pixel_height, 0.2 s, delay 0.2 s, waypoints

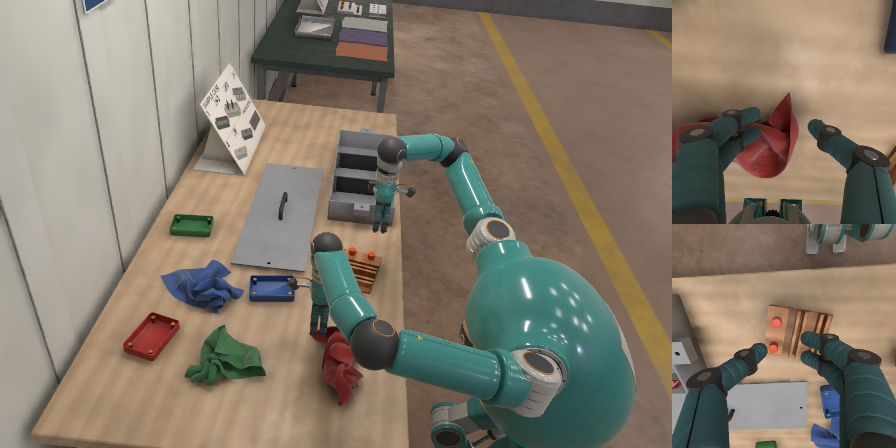R 201 912 1290, 0 100 1, -8 1 -100, 35, tips 0 -26 146, 12 25 146, -12 25 146. L 44 1018 998, 0 100 0, 7 0 100, 50, tips 0 34 146, 12 -33 147, -12 -33 147. Base. Camera 1087, 5 58 81, 100 -8 0

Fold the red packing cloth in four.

R378222174500501500501t500499499i500500500m500501500 L318320065500500500501t500500500i500500500m500500500 B500500500
